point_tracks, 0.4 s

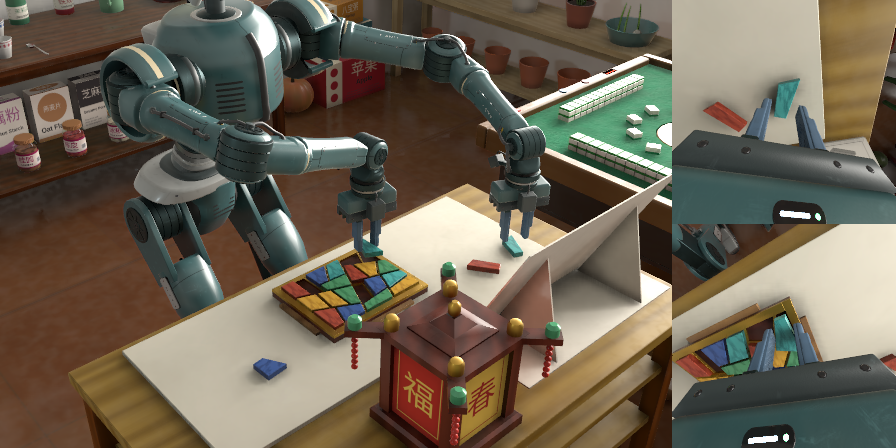R 62 37 1692, 1 85 53, 88 -26 40, 27. L 372 19 1730, 1 85 53, 97 -14 20, 35. Base. Camera 991, -1 -85 -53
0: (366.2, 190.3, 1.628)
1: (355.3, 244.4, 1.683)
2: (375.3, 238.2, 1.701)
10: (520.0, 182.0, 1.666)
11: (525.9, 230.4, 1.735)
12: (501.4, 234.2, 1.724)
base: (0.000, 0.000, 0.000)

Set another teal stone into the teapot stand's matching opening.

0: (365.9, 198.2, 1.636)
1: (356.0, 251.5, 1.691)
2: (374.0, 245.9, 1.708)
10: (518.6, 190.5, 1.676)
11: (524.5, 238.3, 1.745)
12: (500.2, 242.1, 1.734)
